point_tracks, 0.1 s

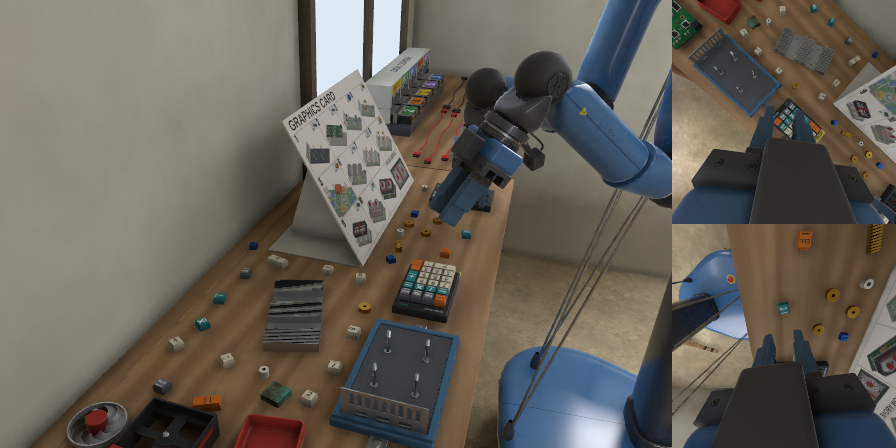R 273 -51 1148, 0 88 47, -99 -8 14, 28. L 161 -21 839, -55 79 27, -24 -45 86, 28. Base. Camera 564, 0 -88 -47
0: (478.0, 141.2, 1.092)
1: (483.1, 198.7, 1.145)
2: (458.6, 197.0, 1.151)
10: (495.1, 141.2, 0.807)
11: (438.0, 202.1, 0.860)
12: (451.2, 216.3, 0.819)
base: (0.000, 0.000, 0.000)

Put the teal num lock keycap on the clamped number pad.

0: (476.4, 148.8, 1.081)
1: (481.5, 206.5, 1.134)
2: (456.9, 205.0, 1.139)
10: (495.2, 141.4, 0.807)
11: (438.0, 202.3, 0.860)
12: (451.3, 216.5, 0.819)
